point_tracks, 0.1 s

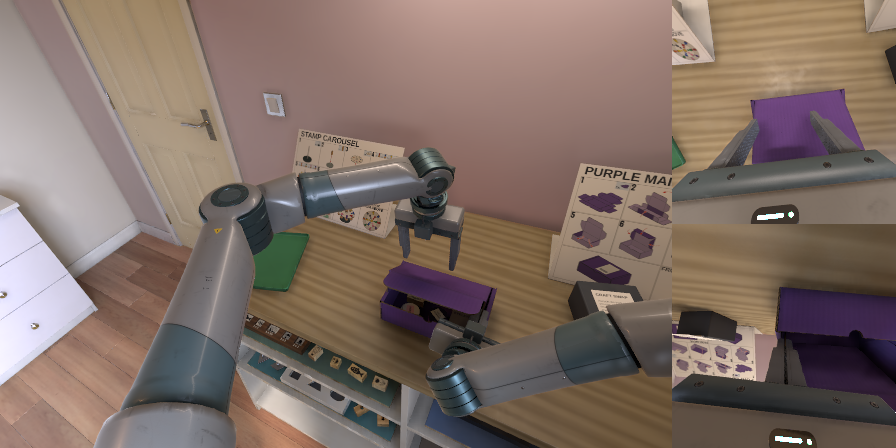R 310 198 772, 49 -19 85, -85 -30 43, 2. L 214 77 829, 19 65 74, 88 22 -43, 95. Base. Camera 755, -10 -78 -62
0: (469.7, 341.6, 0.670)
1: (484.8, 317.5, 0.767)
2: (474.4, 313.3, 0.777)
10: (427.7, 222.6, 0.741)
11: (453.5, 263.2, 0.804)
12: (404.0, 250.1, 0.854)
base: (0.000, 0.000, 0.000)

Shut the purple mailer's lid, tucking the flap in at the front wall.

0: (469.9, 341.9, 0.670)
1: (484.5, 317.2, 0.768)
2: (474.9, 313.4, 0.776)
10: (445.3, 229.3, 0.763)
11: (469.3, 274.2, 0.816)
12: (415.2, 258.6, 0.871)
